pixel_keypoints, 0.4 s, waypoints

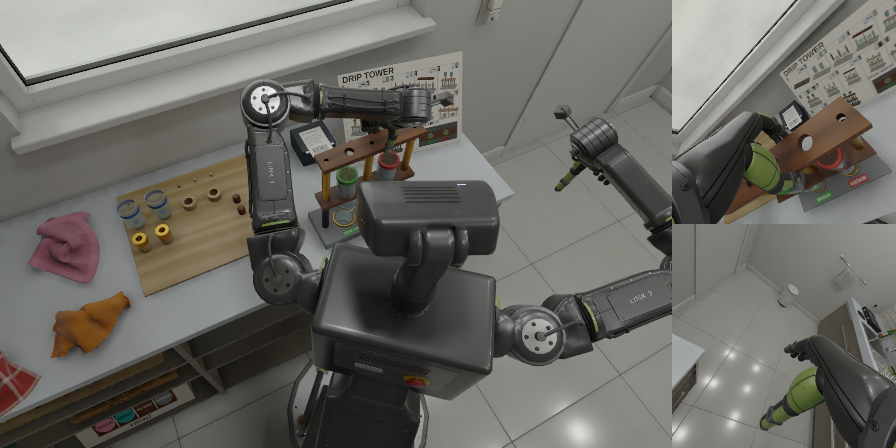R 582 -104 1030, -3 53 85, 93 -30 22, 96, tips 15 -12 123, 21 106 124, 4 106 125, -13 107 122, -28 104 102. L 110 -212 1078, -7 54 84, 44 77 -46, 50, tips 15 -13 125, 24 -78 125, 7 -78 126, -10 -43 55, -22 -42 51. Base. Camera 1941, 3 -52 -85

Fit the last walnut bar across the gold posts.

R769383500721444500760424500 L551318503549384506537363499t502470494i499513498m500517495r500500500l501500500 B500500500
